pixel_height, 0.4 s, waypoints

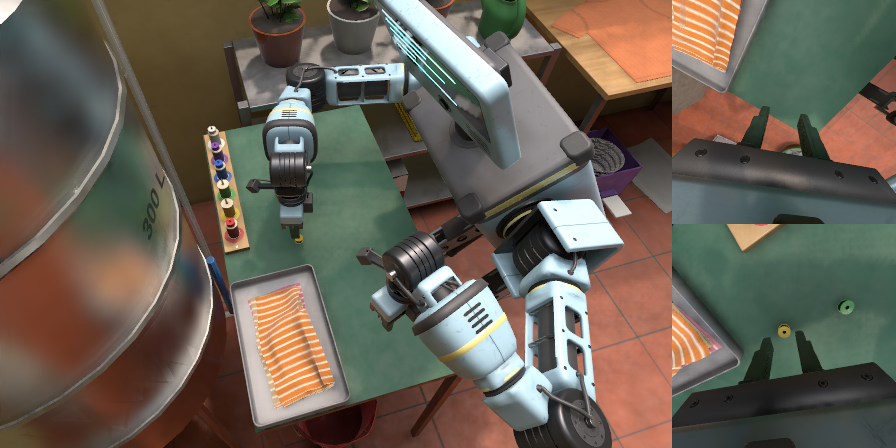R -93 922 624, 0 100 1, -2 -1 100, 32. L 118 819 351, 0 100 0, 80 0 60, 40. Base. Camera 983, 0 82 57, 100 0 0

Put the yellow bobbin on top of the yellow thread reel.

R299236015500500499500 L397316164 B500500500
